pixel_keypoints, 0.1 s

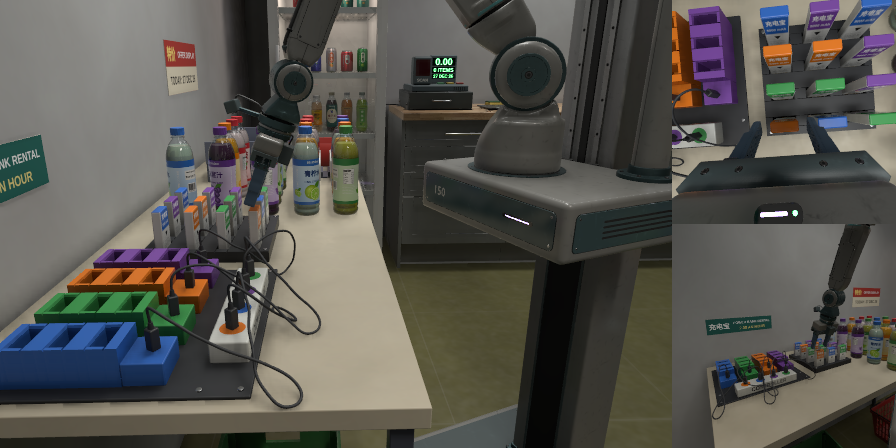R -158 -56 964, -35 90 27, -3 -30 95, 64. Base. Camera 357, 0 -95 -30

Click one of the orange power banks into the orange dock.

R436375505414471505420455504 B500500500
